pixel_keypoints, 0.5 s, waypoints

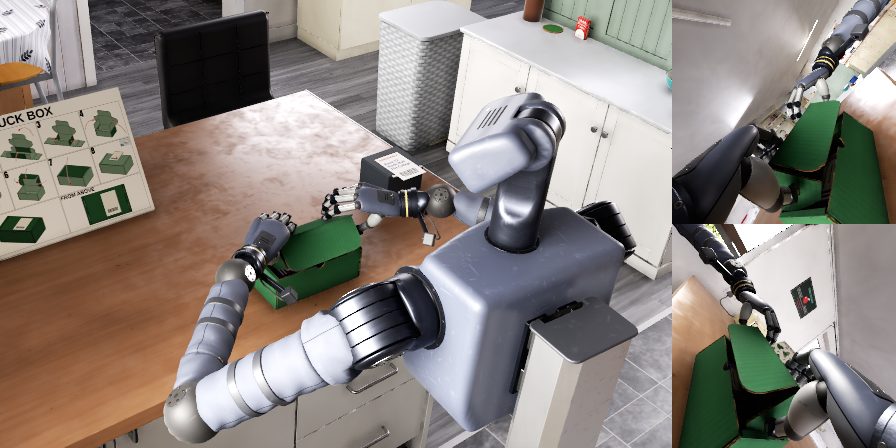R 8 -1 1860, -74 43 51, -67 -46 -59, 66, tips 15 6 124, 20 86 125, 4 87 125, -13 88 122, -28 90 109. L -117 44 1783, 2 15 99, -47 87 -12, 46, tips 15 -19 124, 21 -82 125, 5 -78 124, -12 -77 121, -28 -78 109. Base. Camera 2129, 6 -82 -57

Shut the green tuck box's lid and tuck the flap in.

R551436494522489495494459493t501497500i501504500m500503500r500503500l500502499 L438519500434553500452507500t500503500i500505500m499500501r500503500l500502500 B500500500
